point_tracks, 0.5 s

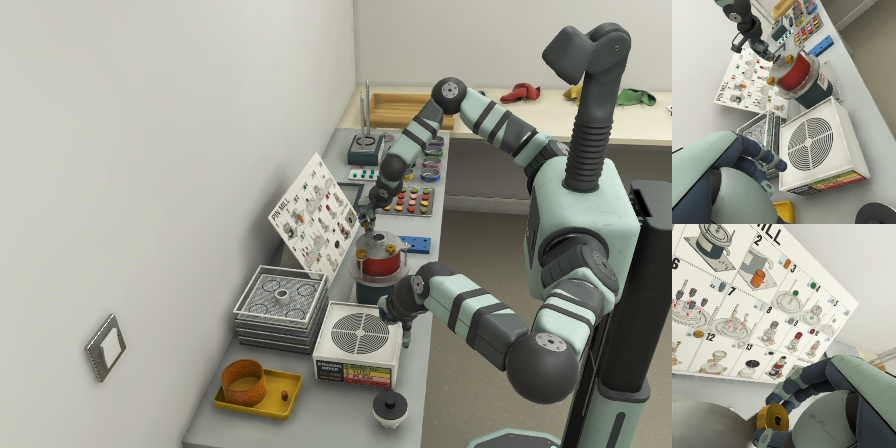R 91 3 1633, 6 83 56, -47 -47 75, 18, tips 13 23 104, 20 52 105, 5 55 105, -9 36 47. L 127 216 1161, 5 83 55, 31 51 -80, 41, tips 13 -2 104, 12 -76 106, 5 -37 63, -8 -34 56. Base. Camera 1118, -5 -83 -55
0: (365.4, 187.8, 1.567)
1: (370.1, 227.1, 1.619)
2: (363.2, 220.9, 1.648)
3: (0.013, 0.023, 0.104)
4: (0.020, 0.052, 0.105)
5: (0.005, 0.055, 0.105)
6: (-0.009, 0.036, 0.047)
10: (397.7, 283.5, 1.095)
11: (403.3, 339.4, 1.136)
12: (391.4, 319.5, 1.185)
13: (0.013, -0.002, 0.104)
14: (0.012, -0.076, 0.106)
15: (0.005, -0.037, 0.063)
16: (-0.008, -0.034, 0.056)
base: (0.000, 0.000, 0.000)

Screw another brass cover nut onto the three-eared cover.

0: (365.9, 188.1, 1.568)
1: (371.2, 227.5, 1.619)
2: (363.8, 221.1, 1.649)
3: (0.013, 0.022, 0.104)
4: (0.021, 0.052, 0.104)
5: (0.006, 0.056, 0.106)
10: (397.8, 283.4, 1.095)
11: (403.4, 339.2, 1.136)
12: (391.5, 319.4, 1.185)
14: (0.013, -0.075, 0.106)
16: (-0.008, -0.034, 0.055)
